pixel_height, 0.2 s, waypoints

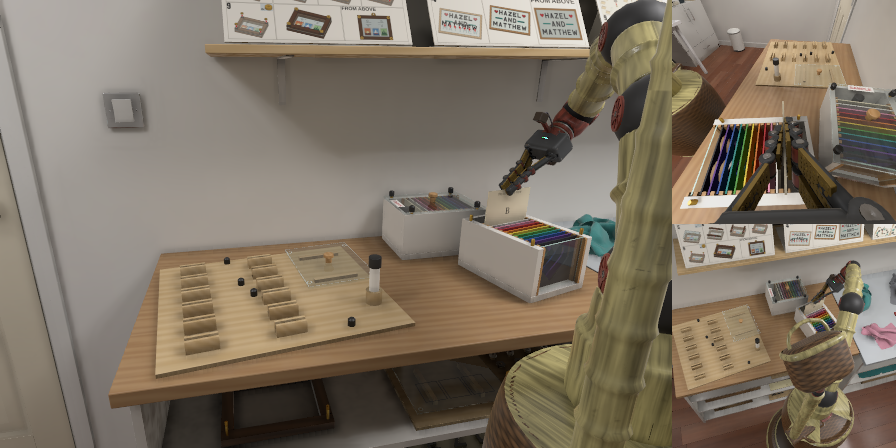R 430 271 1069, -69 64 -34, -44 -1 90, 2. Base. Camera 487, 0 32 95, 100 0 0

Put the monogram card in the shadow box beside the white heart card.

R506200182502499498498 B500500500
